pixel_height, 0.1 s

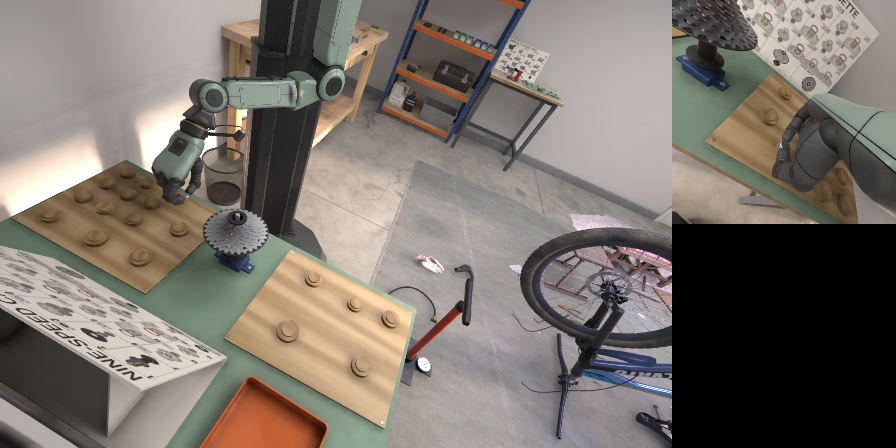R -243 600 614, -1 100 0, -38 0 -92, 5, tips 22 38 128, 24 71 130, 8 54 76, -13 52 67. Base. Camera 637, 18 68 71, 97 -26 0

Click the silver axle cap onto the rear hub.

R188195064500500500495t501506498i501493497m500500500r500500500 B500500500
